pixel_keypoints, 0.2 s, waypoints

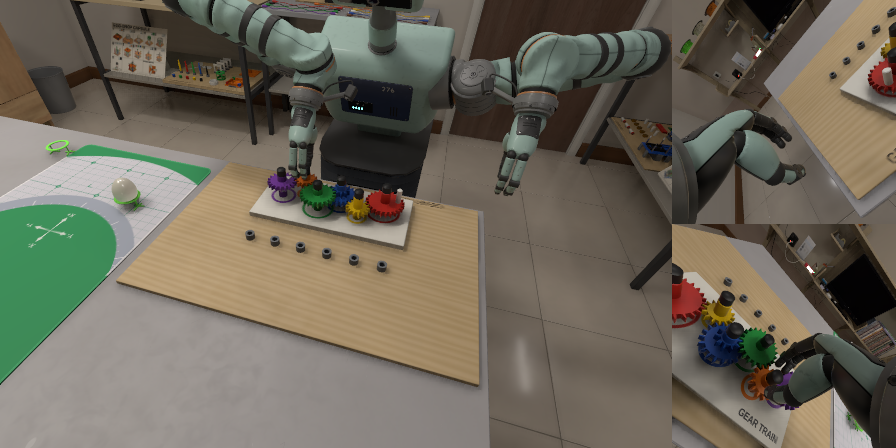R -63 -112 708, -3 73 68, -29 64 -71, 28, tips 13 19 105, 20 60 106, 6 60 106. L 294 -75 624, -3 74 67, 29 -63 72, 35, tips 13 -15 104, 20 -63 106, 5 -63 106. Base. Camera 482, 3 -74 -67

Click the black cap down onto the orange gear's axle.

R465327496472402499462423493t500500500i500500500m500500500 L691339500664422503665449497t500501500i500500500
